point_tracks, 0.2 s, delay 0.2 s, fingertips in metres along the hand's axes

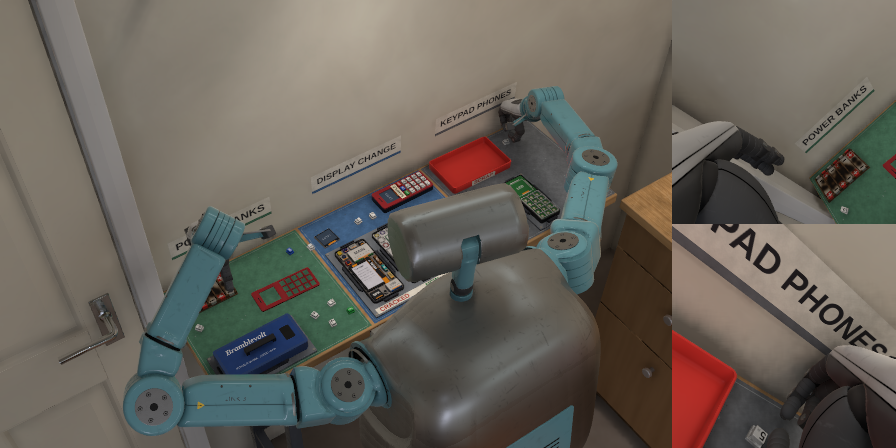R 440 -228 2238, 2 65 76, -32 -72 62, 4, tips 17 33 106, 18 60 107, 6 44 74. L -222 74 1597, 4 67 74, 53 62 -58, 96, tips 15 12 123, 21 -106 124, 4 -106 125. Base. Camera 1551, -4 -67 -74
0: (514.1, 98.1, 2.146)
1: (509.7, 136.8, 2.230)
2: (505.5, 130.5, 2.245)
3 thumb: (0.017, 0.033, 0.106)
4 index: (0.018, 0.060, 0.107)
5 middle: (0.006, 0.044, 0.074)
10: (203.2, 219.2, 1.508)
11: (227.9, 284.3, 1.564)
12: (199.0, 243.4, 1.631)
13 thumb: (0.015, 0.012, 0.123)
14 index: (0.021, -0.106, 0.124)
15 middle: (0.004, -0.106, 0.125)
base: (0.000, 0.000, 0.000)

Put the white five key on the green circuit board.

0: (512.0, 99.2, 2.152)
1: (508.5, 138.0, 2.235)
2: (503.9, 131.5, 2.251)
3 thumb: (0.017, 0.032, 0.106)
4 index: (0.017, 0.063, 0.108)
10: (202.8, 218.9, 1.509)
11: (227.5, 284.0, 1.565)
12: (198.7, 243.1, 1.632)
